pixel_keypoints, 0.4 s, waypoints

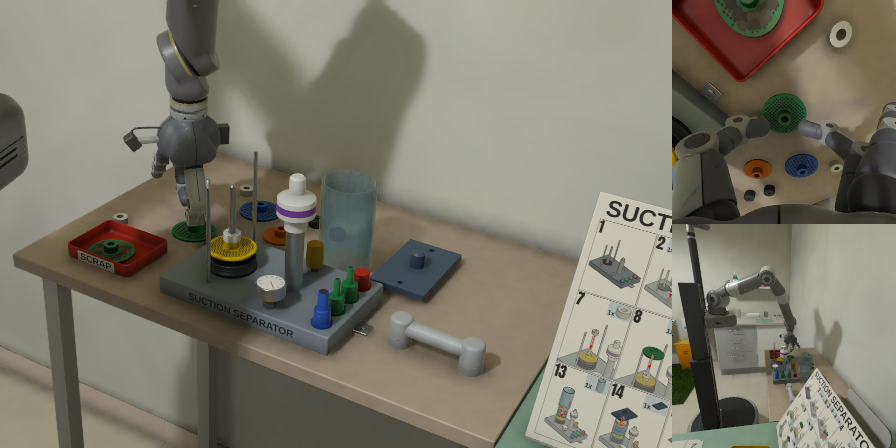R -245 -22 1583, -8 86 51, -33 -50 80, 34, tips 0 -29 158, 30 124 157, 0 28 160, -30 125 157. Base. Camera 782, 6 -88 -47

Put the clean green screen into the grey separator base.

R358388507359495507357474506i500500500m500500500r500500500 B500500500
